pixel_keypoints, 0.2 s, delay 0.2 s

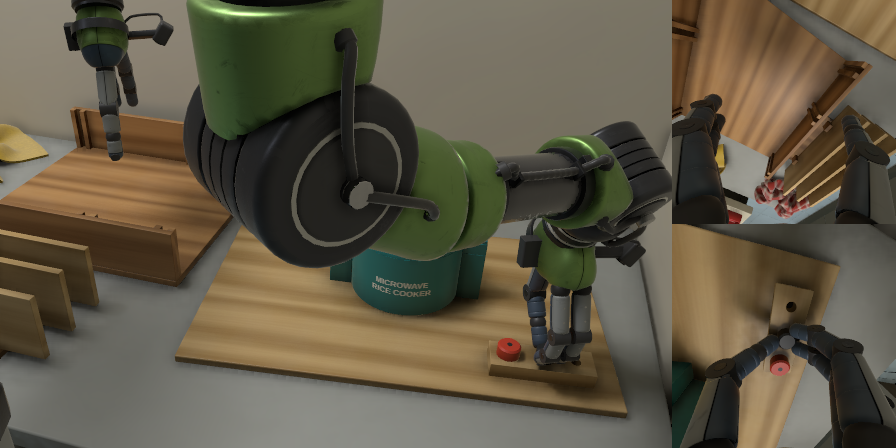R 234 133 741, -2 91 42, 14 41 -90, 12, tips 0 -14 145, 12 15 147, -12 15 146. L -288 -137 885, -1 81 59, 18 58 -79, 126, tips 0 75 145, 12 -74 147, -12 -74 147. Base. Camera 1340, 3 -85 -52

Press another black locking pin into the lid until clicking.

R731476467710621463718637476t500520490i500483493m500484494 L267214500280385500288310500 B500500500
